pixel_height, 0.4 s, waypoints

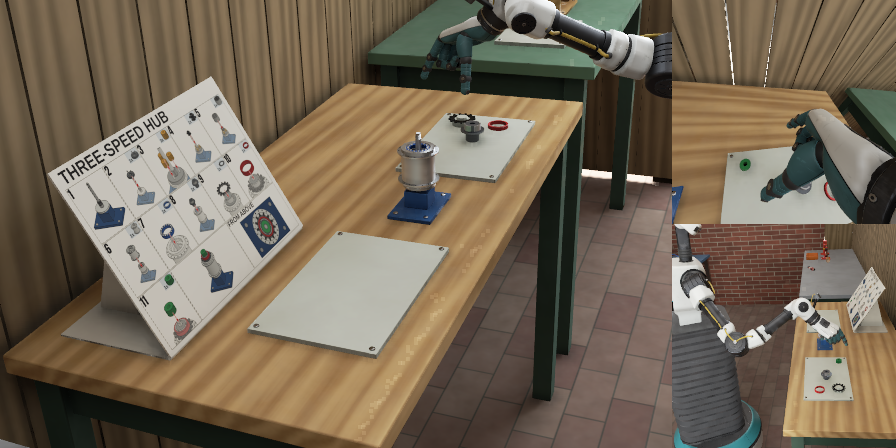R 176 578 1745, -32 93 -20, -59 -3 80, 71, tips 15 -12 123, 15 105 124, 6 44 74, -10 41 66, -22 39 59. Base. Camera 735, -3 45 89, 100 6 0

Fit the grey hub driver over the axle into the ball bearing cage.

R456083144496519504465t500525501i500474502m500500500r500500500l500500500 B500500500
